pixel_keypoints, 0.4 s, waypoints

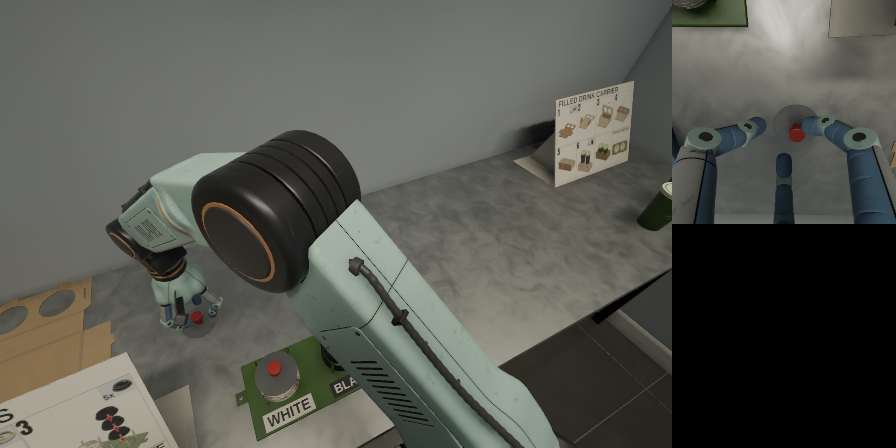R -298 189 649, 2 71 70, -100 -5 8, 43, tips 0 -29 147, 26 14 147, -26 15 147. Base. Camera 685, 0 -70 -71

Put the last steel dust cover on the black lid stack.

R334579554369626548340623548t500500500i500500500m500500500 B500500500
